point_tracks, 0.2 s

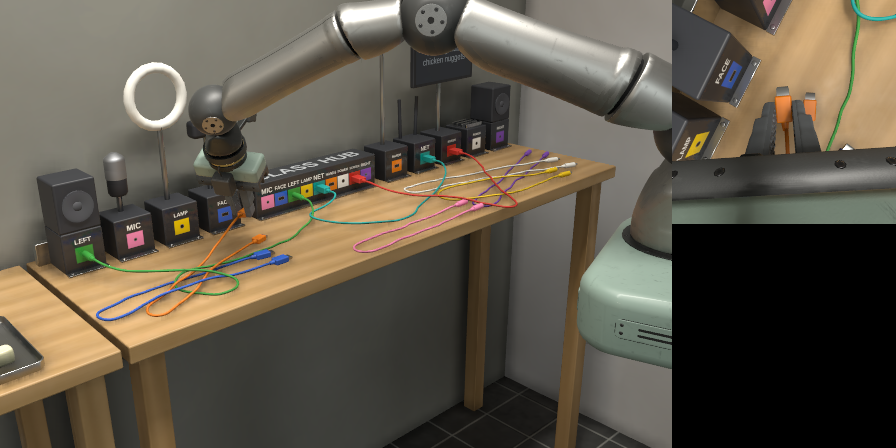R -164 -28 1325, 11 66 75, 96 14 -26, 15. Camera 497, -3 -94 -35
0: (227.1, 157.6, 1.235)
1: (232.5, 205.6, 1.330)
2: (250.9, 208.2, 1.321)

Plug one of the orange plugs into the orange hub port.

0: (249.0, 131.1, 1.231)
1: (253.0, 182.0, 1.323)
2: (264.0, 183.0, 1.320)
